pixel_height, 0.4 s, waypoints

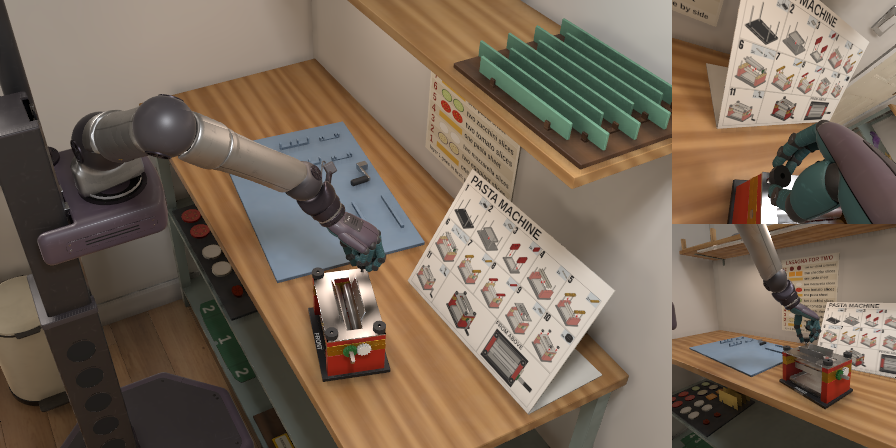R 42 1146 1214, 2 100 0, 97 -2 -25, 17, tips 15 31 124, 24 63 125, 6 63 125, -10 43 56, -22 42 50. Base. Camera 1290, -1 65 76, 100 1 0

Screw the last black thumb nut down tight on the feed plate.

R361265133500500500485t501514496i499494498m500492497r500499500l501500501 B500500500
